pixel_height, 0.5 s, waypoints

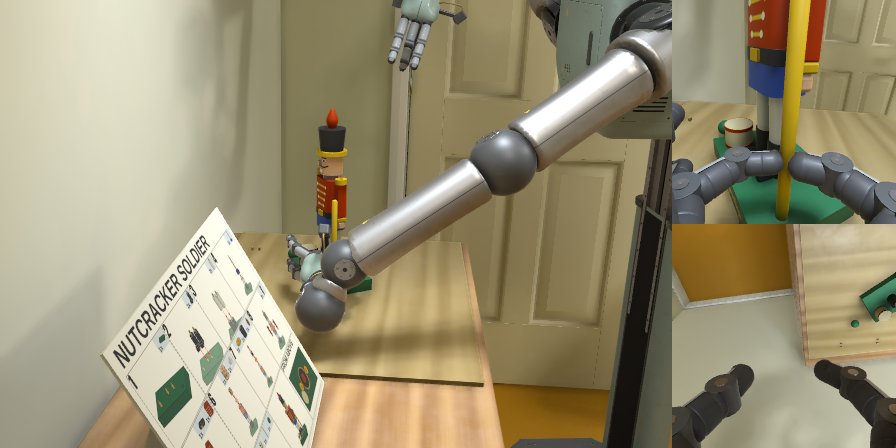R 148 204 1667, -24 97 4, -15 0 -99, 44, tips 0 -32 145, 23 103 129, 0 30 146, -23 102 130. L 4 509 1327, 8 1 100, 100 1 -8, 2, tips 0 12 128, 23 -78 145, 0 -8 130, -23 -77 145. Base. Camera 590, 1 32 95, 100 -2 0

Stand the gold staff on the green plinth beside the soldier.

R404060386500499499499t500500500i500500500m500500500r500501499 L333254080501500500498t500499499i500500500m500504498r500499500 B500501500
